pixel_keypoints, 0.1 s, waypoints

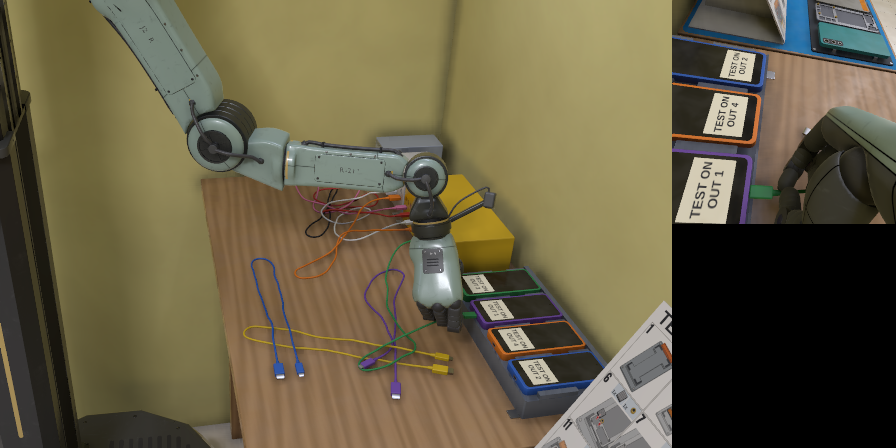R 209 162 1342, 27 66 71, -15 75 -64, 0, tips 18 50 128, 25 64 132, 8 54 75, -14 52 67. Base. Camera 830, 5 -87 -49

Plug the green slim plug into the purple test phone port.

R607575501620630500619645500t508519488i504481486m500500500r500500500 B500500500
